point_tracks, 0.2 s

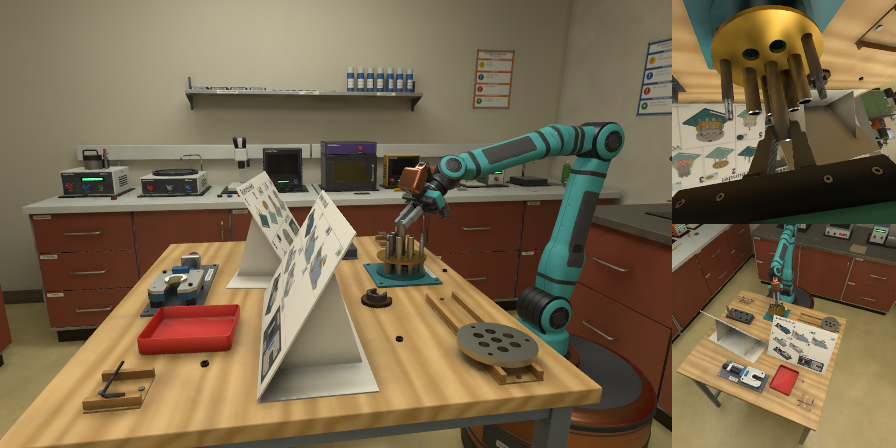R 186 -4 1129, -67 66 -34, 59 19 -79, 18. Base. Camera 1262, 0 -97 -23
0: (427.2, 194.0, 1.169)
1: (397.0, 220.3, 1.144)
2: (406.7, 222.8, 1.114)
base: (0.000, 0.000, 0.000)

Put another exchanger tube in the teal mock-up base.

0: (426.7, 204.7, 1.176)
1: (397.8, 231.5, 1.147)
2: (405.2, 233.6, 1.124)
